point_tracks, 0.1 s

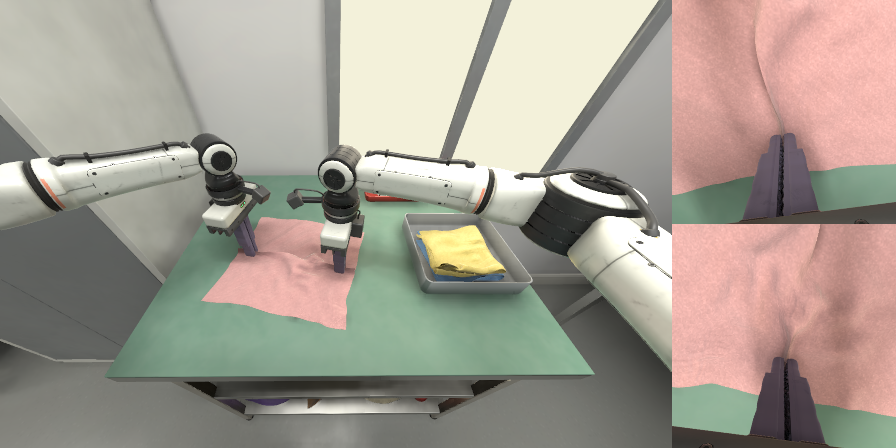R 10 101 536, 0 73 68, 22 -66 71, 2. L -218 67 574, 0 73 68, -22 66 -72, 2. Base. Head 0 43. Camera 455, 0 -73 -68
0: (339.4, 229.5, 0.454)
1: (338.0, 268.9, 0.528)
2: (339.9, 261.6, 0.544)
10: (236.0, 213.2, 0.493)
11: (247.8, 252.2, 0.566)
12: (252.1, 245.8, 0.582)
base: (0.000, 0.000, 0.000)
head: (0.000, 0.749)

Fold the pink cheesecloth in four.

0: (340.6, 220.4, 0.439)
1: (339.0, 262.1, 0.513)
2: (340.8, 254.7, 0.529)
10: (232.9, 205.0, 0.475)
11: (245.5, 246.2, 0.549)
12: (250.2, 239.3, 0.566)
